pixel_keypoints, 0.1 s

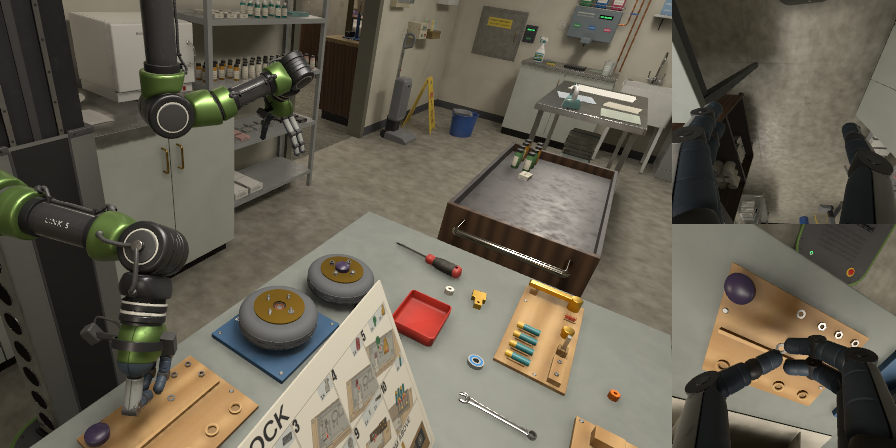R -285 262 661, -13 85 51, 2 -51 86, 0, tips 0 -10 129, 12 9 131, -12 6 129. L -164 -243 1281, -3 81 59, -79 -38 49, 126, tips 0 75 145, 12 -74 147, -12 -74 147. Base. Camera 648, 12 -86 -50

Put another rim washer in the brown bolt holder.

R309697531314783529319770523t500503498i500497499m500500500 L442318500 B500500500
